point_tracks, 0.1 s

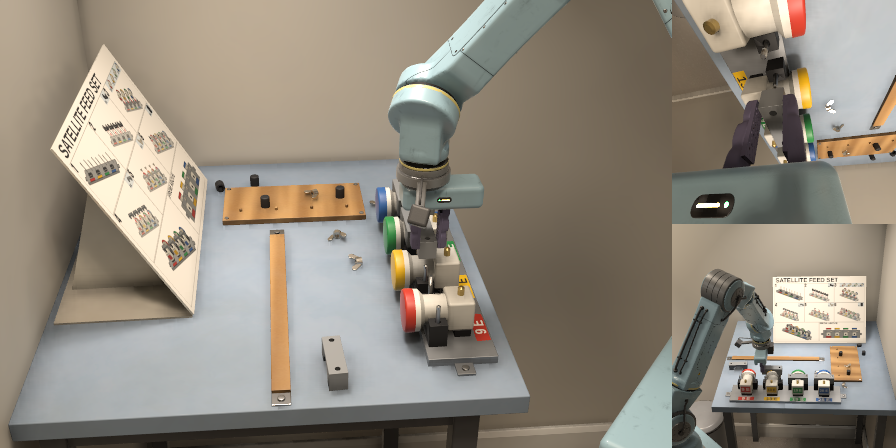R 113 20 1129, 0 87 50, -100 4 -7, 23. Base. Camera 692, -1 -87 -49
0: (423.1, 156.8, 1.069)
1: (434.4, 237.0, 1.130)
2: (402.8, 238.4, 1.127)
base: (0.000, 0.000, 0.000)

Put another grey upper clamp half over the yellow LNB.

0: (422.8, 161.8, 1.073)
1: (430.6, 241.6, 1.133)
2: (406.2, 242.7, 1.131)
